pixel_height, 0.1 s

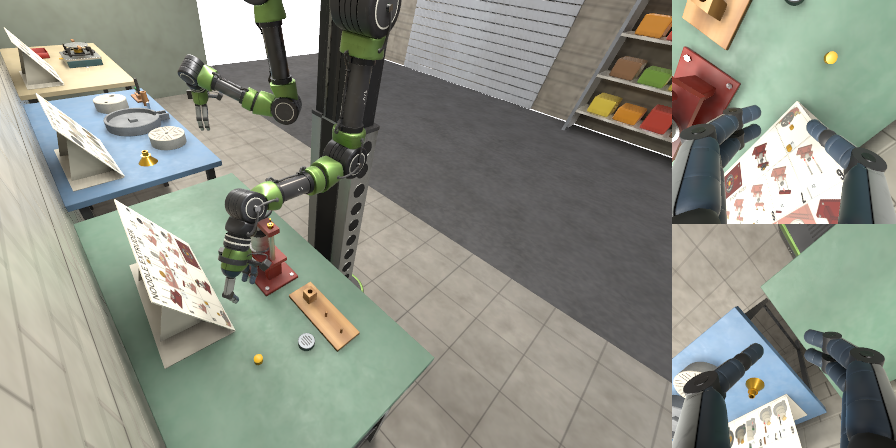R -490 576 1243, 0 100 0, 20 0 -98, 45, tips 0 -31 145, 12 30 146, -12 30 146. L -189 682 508, 0 100 1, -29 1 -96, 50, tips 0 34 145, 12 -33 146, -12 -33 146. Base. Camera 856, 6 65 75, 100 -9 0

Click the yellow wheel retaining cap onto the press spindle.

R205123280500500500500t500501500i500500500m500500500 L246312133499494501501t500500500i500500500m500500500 B500500500
